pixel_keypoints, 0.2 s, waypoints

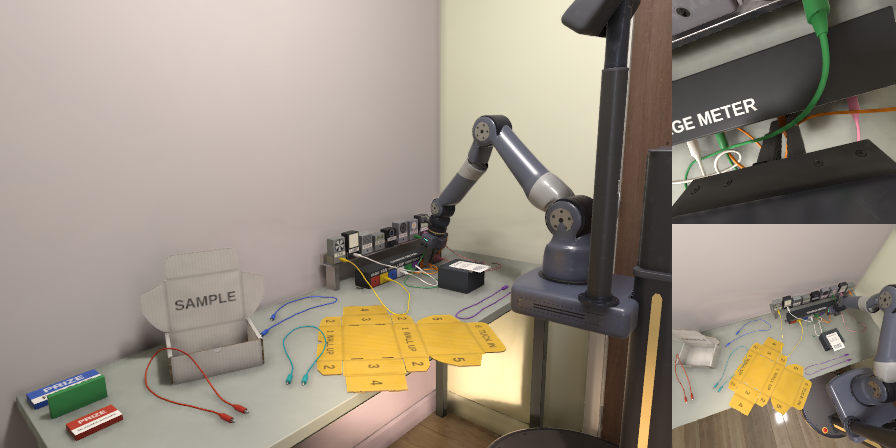R 347 143 1811, -17 90 40, 71 -17 68, 10. Base. Camera 549, -4 -98 -20

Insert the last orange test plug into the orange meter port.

R599513499587557496594553502 B500500500
